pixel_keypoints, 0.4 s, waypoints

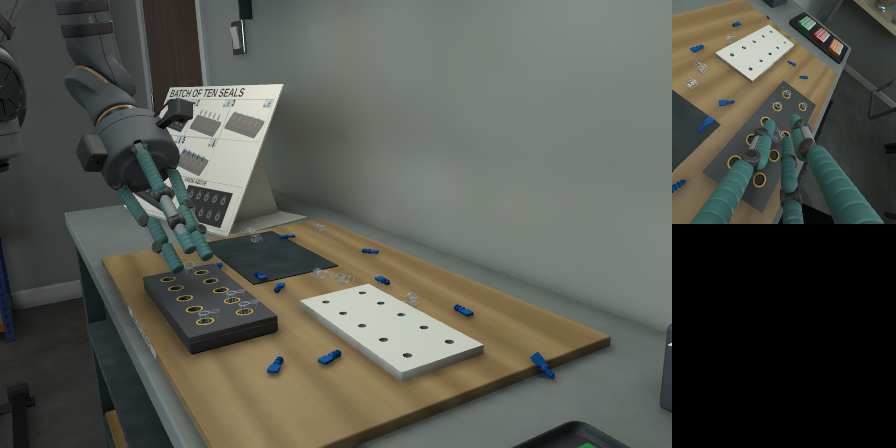R -176 32 693, 51 76 -40, 13 -53 -84, 27. Base. Camera 278, -4 -97 -25

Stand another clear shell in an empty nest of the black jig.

R308478476353577426354531450
